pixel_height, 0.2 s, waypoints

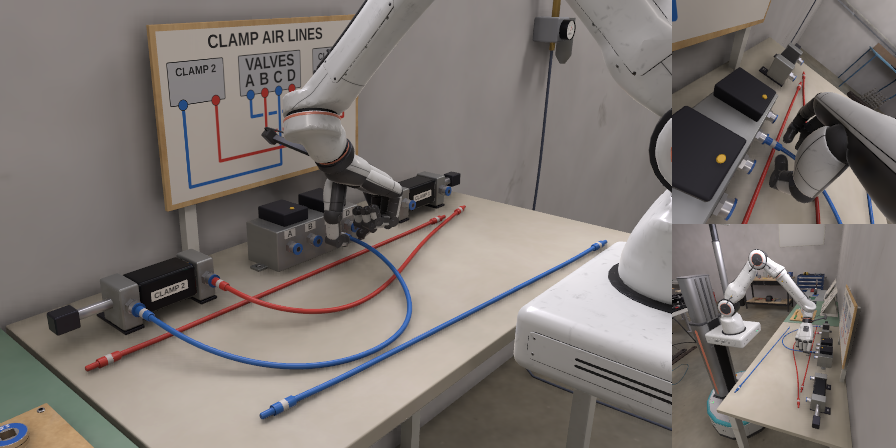R 30 439 1096, -3 100 4, 69 -1 73, 12, tips 24 43 155, 25 90 156, 9 62 101, -14 57 93, -30 55 84. Base. Camera 473, 0 34 94, 100 1 0

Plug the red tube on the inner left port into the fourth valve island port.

R354240039500500500498t500502500i500499500m499500502r500500501l500500500 B500500500
